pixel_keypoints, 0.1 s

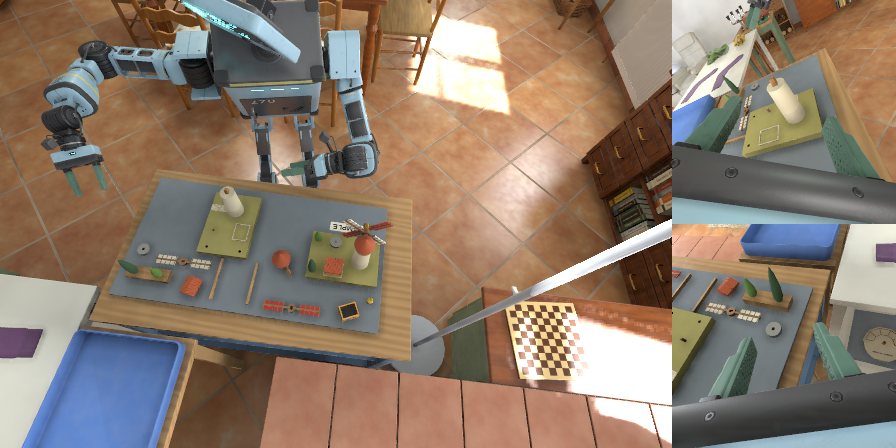R -741 -105 985, 26 95 18, -94 29 -19, 60. L -144 -172 1023, -97 11 21, 15 -39 91, 84. Base. Camera 1862, 4 -45 -89

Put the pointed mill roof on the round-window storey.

R240388500 L486413504456422509445427506 B500500500
